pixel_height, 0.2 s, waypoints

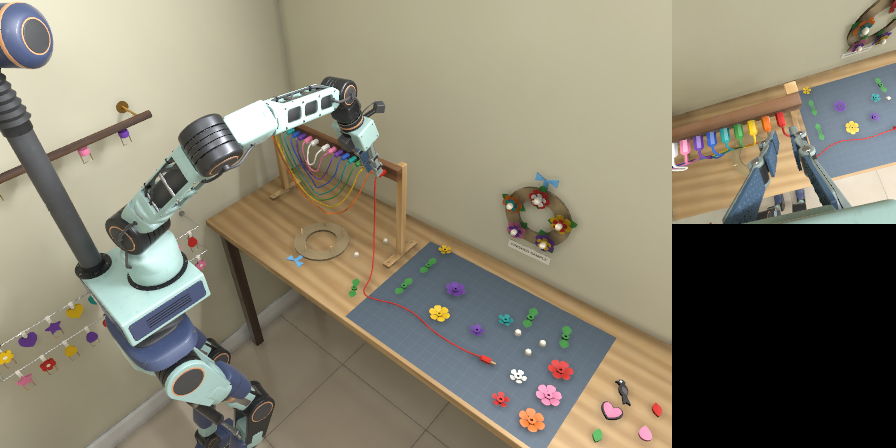R 45 748 1114, 27 92 27, 70 0 -71, 21. Base. Camera 1123, -5 65 76, 100 7 0

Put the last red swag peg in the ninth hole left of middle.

R370179361500515500500
